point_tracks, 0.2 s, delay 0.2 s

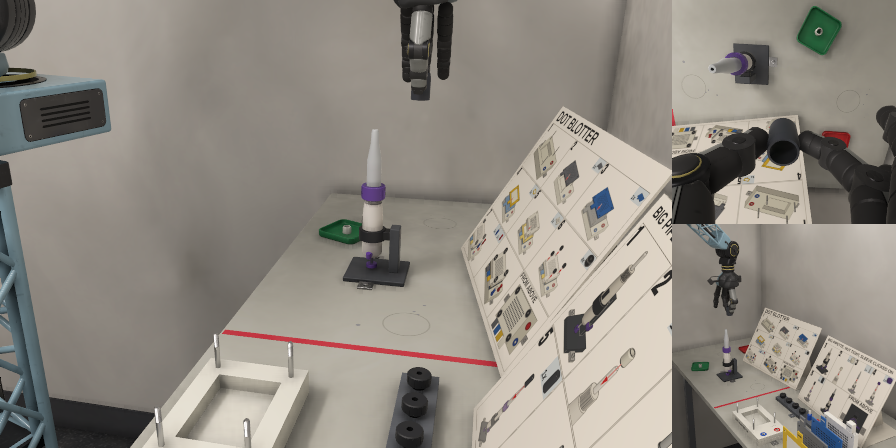R 137 -237 1003, -1 94 34, 22 -33 92, 25, tips 0 -26 175, 30 94 177, 0 23 178, -30 107 171. Base. Camera 1250, 0 -94 -34
0: (424.4, -2.4, 0.963)
1: (418.4, 78.0, 0.983)
2: (421.0, 74.9, 1.024)
3: (0.000, -0.026, 0.175)
4: (0.030, 0.094, 0.177)
5: (0.000, 0.023, 0.178)
6: (-0.030, 0.107, 0.171)
base: (0.000, 0.000, 0.000)

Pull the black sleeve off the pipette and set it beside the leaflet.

0: (456.9, 19.7, 1.034)
1: (451.2, 93.8, 1.061)
2: (452.0, 91.3, 1.089)
3: (0.000, -0.017, 0.172)
5: (0.000, 0.009, 0.173)
6: (-0.030, 0.108, 0.171)
